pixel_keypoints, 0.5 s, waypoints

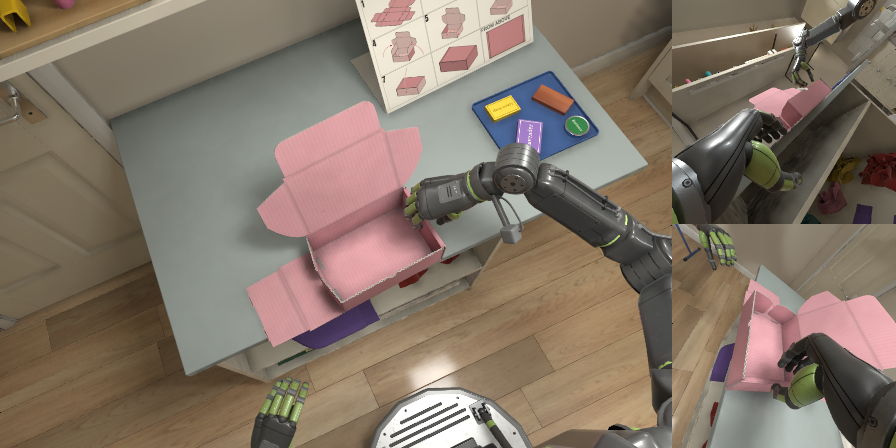R 185 -5 964, 0 31 95, -100 8 -3, 27, tips 15 26 124, 21 67 125, 4 68 125, -12 69 122, -27 71 109. L -77 352 986, 27 -49 83, -24 80 55, 65, tips 15 -7 124, 21 -86 125, 4 -87 125, -13 -87 122, -27 -89 109. Base. Camera 1867, -9 -38 -92

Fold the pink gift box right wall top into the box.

R594451512598481511576497506t500500500i500500500m500501500r500500500l500500500 L442805603456743587463713578t500500500m500500500r500499500l500500500 B500500500
